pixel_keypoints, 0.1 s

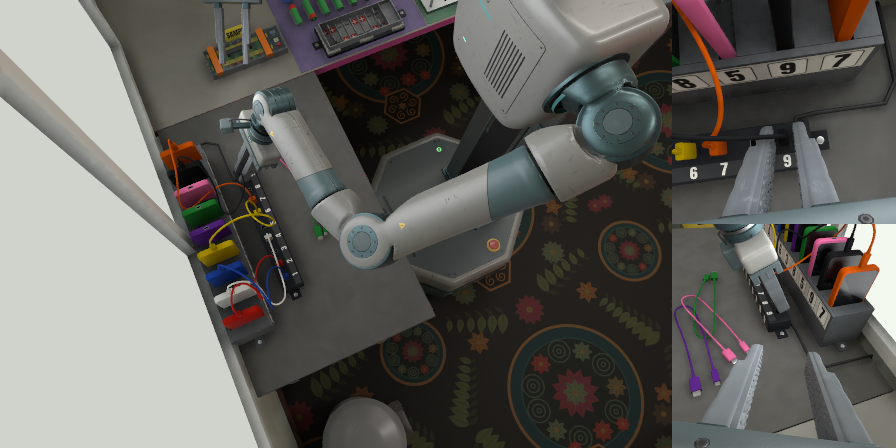R -234 -382 1203, -1 95 31, -100 -2 1, 43. L -225 -124 1254, -39 43 81, -41 -87 26, 19. Base. Camera 1226, 0 -29 -96

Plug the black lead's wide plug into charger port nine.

R396169500 L420381501403412501409432501 B500500500
